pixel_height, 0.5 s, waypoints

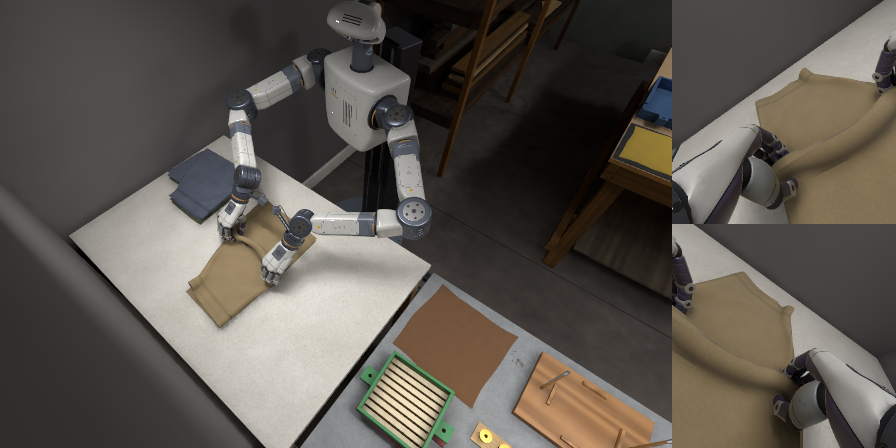R -361 1045 752, 2 100 -5, -71 -2 -71, 18, tips 16 36 121, 21 67 124, 4 71 124, -13 70 121, -27 72 110. L -218 1044 608, -12 99 7, 71 3 71, 28, tips 16 -27 124, 21 -71 125, 4 -70 125, -12 -71 121, -28 -73 109. Base. Camera 1061, -1 80 61, 100 2 0

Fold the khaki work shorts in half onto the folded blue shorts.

R237235011500500500502t499496502i500499501m500498500r500495500l500494500 L274270013501500499515t499512500i500499500m500497501r500496500l500499500 B500500500
